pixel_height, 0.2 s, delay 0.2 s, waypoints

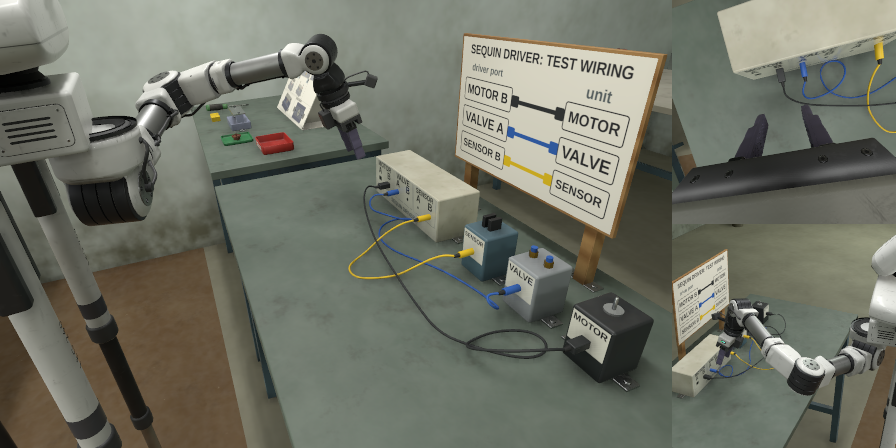R 23 327 961, 29 95 13, 35 2 -94, 48. Base. Camera 484, -3 48 88, 100 6 0

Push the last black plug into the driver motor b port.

R334138189497501499512 B500500500
